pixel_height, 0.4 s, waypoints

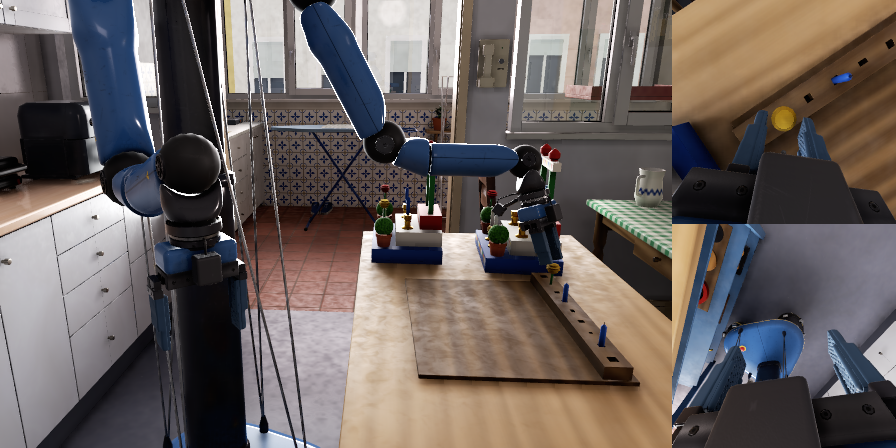R -182 330 654, 0 100 0, -83 0 -56, 94. L 483 400 1135, 25 93 -28, -74 0 -67, 37. Base. Camera 495, 0 27 96, 100 0 0

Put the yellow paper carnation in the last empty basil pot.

R202327166 L552266074
